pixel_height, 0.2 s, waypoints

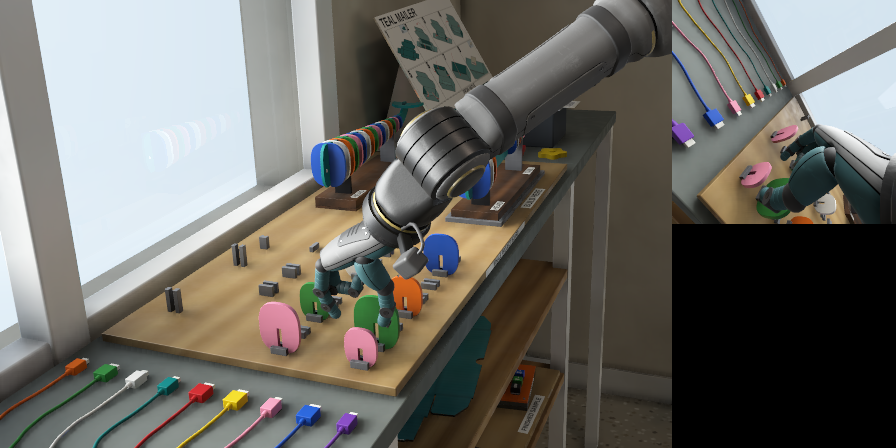R -1 385 806, 11 97 23, -90 0 44, 27, tips 13 12 104, 12 67 105, 5 36 62. Base. Camera 457, -2 34 94, 100 6 0

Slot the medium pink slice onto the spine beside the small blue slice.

R358323061500500499501t500500500i500500500m500500501 B500500500
